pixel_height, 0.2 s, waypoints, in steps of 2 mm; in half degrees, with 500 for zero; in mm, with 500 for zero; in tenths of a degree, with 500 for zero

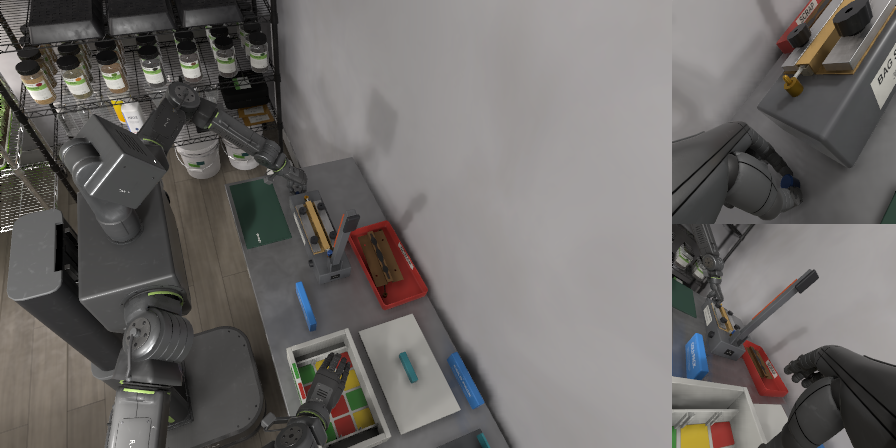R 41 936 267, 17 89 42, 34 -45 83, 81, tips 13 -11 103, 18 89 104, 3 89 105, -11 90 102, -24 88 86. L -61 1116 956, 0 100 0, -100 0 0, 3, tips 13 -28 104, 13 -51 105, 6 -37 55, -8 -33 50, -18 -33 45. Base. Camera 1978, 5 80 59, 100 -7 0

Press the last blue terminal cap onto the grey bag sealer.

R325377521t500500500i500500500m500500500r500500500l500500500 L297192431500500500497t501488496i502510496m500500498r499499499l500499499
